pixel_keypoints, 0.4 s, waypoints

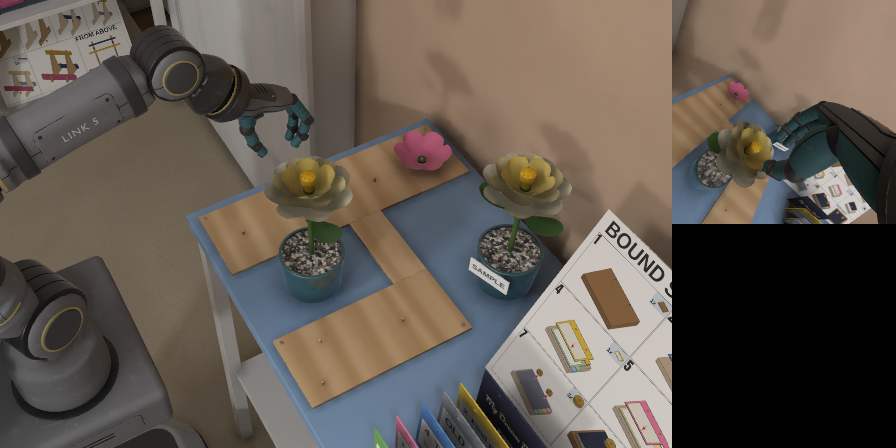R -75 -103 1079, 9 64 77, 87 -43 25, 29, tips 12 19 104, 17 60 105, 3 60 105. Camera 1859, -1 -64 -77

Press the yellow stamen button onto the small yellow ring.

done
